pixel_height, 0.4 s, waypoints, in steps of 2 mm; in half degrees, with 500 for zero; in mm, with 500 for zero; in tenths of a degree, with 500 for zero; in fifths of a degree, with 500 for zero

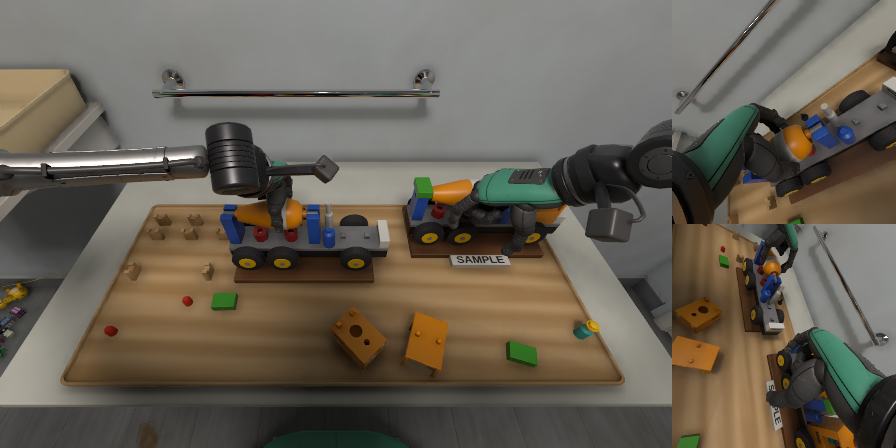R 224 369 285, 1 100 0, -78 1 62, 47, tips 15 5 124, 15 89 125, 7 44 74, -10 40 66, -22 40 59. L -100 404 366, -1 100 -1, -1 -1 -100, 49, tips 15 -13 125, 24 -77 125, 6 -77 126, -10 -43 56, -22 -42 52. Base. Head 0 43. Camera 1290, 0 77 64, 100 0 0

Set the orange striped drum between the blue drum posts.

R479234460500500500499t500500500i500500500m500500500r500500500l500500500 L281214438500500500486t501486498i499507499m500507499r500500500l500500499 B500500500 E500500
